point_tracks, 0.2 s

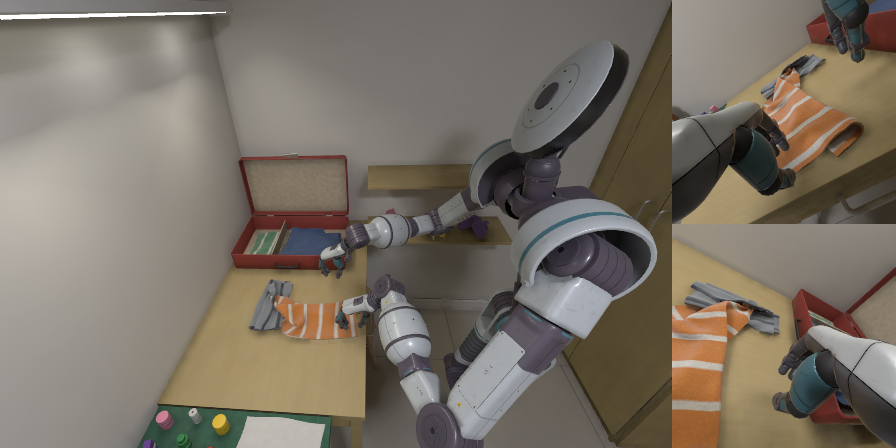R -17 219 1392, 5 83 56, -91 -20 38, 34, tips 21 31 153, 30 85 155, 6 86 155. L 68 390 1230, -1 82 57, 100 6 -6, 33, tips 22 -31 153, 30 -85 154, 6 -85 154. Base. Camera 1056, -6 -83 -56
0: (329.5, 251.5, 1.325)
1: (336.7, 274.0, 1.382)
2: (325.8, 270.9, 1.402)
3: (0.021, 0.031, 0.153)
4: (0.030, 0.085, 0.155)
5: (0.006, 0.086, 0.155)
10: (353.6, 301.6, 1.162)
11: (359.0, 322.9, 1.229)
12: (345.4, 321.9, 1.232)
13: (0.022, -0.031, 0.153)
14: (0.030, -0.085, 0.154)
15: (0.006, -0.085, 0.154)
base: (0.000, 0.000, 0.000)

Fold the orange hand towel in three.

0: (329.5, 251.5, 1.325)
1: (336.7, 274.0, 1.382)
2: (325.8, 270.9, 1.403)
10: (353.8, 304.6, 1.170)
11: (359.2, 325.6, 1.237)
12: (345.6, 324.5, 1.240)
